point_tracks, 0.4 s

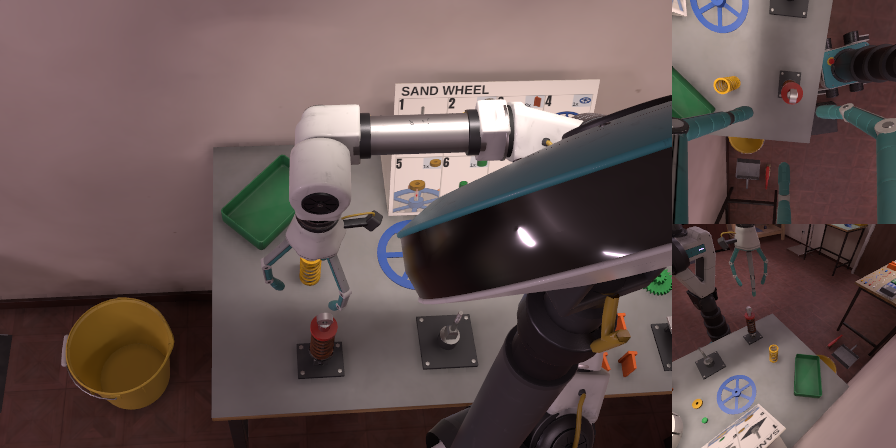R -37 90 1198, -6 50 86, -34 80 -49, 86, tips 0 -49 200, 43 25 200, -43 25 200. Base. Camera 1415, 6 -50 -87
0: (314.2, 243.7, 1.095)
1: (323.2, 252.2, 1.224)
2: (299.1, 308.5, 1.172)
3: (0.000, -0.049, 0.200)
4: (0.043, 0.025, 0.200)
5: (-0.043, 0.025, 0.200)
base: (0.000, 0.000, 0.000)

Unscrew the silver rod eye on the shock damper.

0: (333.6, 253.5, 1.110)
1: (331.0, 268.6, 1.232)
2: (328.4, 308.3, 1.196)
3: (0.000, -0.029, 0.200)
4: (0.026, 0.015, 0.200)
5: (-0.026, 0.015, 0.200)
